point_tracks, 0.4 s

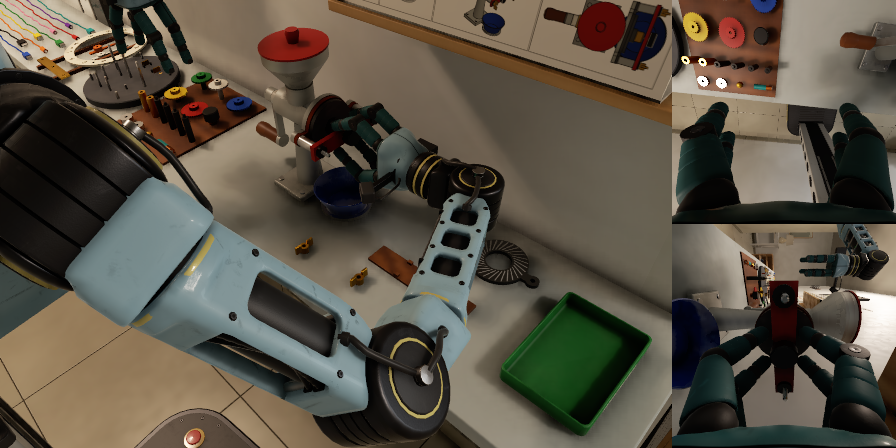R 20 -132 785, -69 -46 56, -8 -72 -69, 30, tips 19 -23 131, 19 23 131, -19 23 131, -19 -23 131. L -303 -286 877, 8 72 69, 76 40 -51, 112, tips 19 66 131, 19 -66 131, -19 -66 131, -19 66 131. Base. Camera 595, -8 -72 -69
0: (410.7, 166.1, 0.717)
1: (349.5, 147.5, 0.802)
2: (347.2, 119.3, 0.768)
3: (0.019, -0.023, 0.131)
4: (0.019, 0.023, 0.131)
5: (-0.019, 0.023, 0.131)
6: (-0.019, -0.023, 0.131)
10: (126.3, -26.1, 0.795)
11: (176.0, 59.6, 0.843)
12: (129.2, 40.9, 0.910)
13: (0.019, 0.066, 0.131)
14: (0.019, -0.066, 0.131)
15: (-0.019, -0.066, 0.131)
16: (-0.019, 0.066, 0.131)
base: (0.000, 0.000, 0.000)

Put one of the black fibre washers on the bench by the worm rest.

0: (410.3, 166.2, 0.717)
1: (348.9, 144.9, 0.799)
2: (347.1, 122.4, 0.771)
3: (0.019, -0.018, 0.131)
4: (0.019, 0.018, 0.131)
5: (-0.019, 0.018, 0.131)
6: (-0.019, -0.018, 0.131)
10: (126.2, -26.0, 0.794)
11: (175.9, 59.6, 0.843)
12: (129.2, 40.9, 0.910)
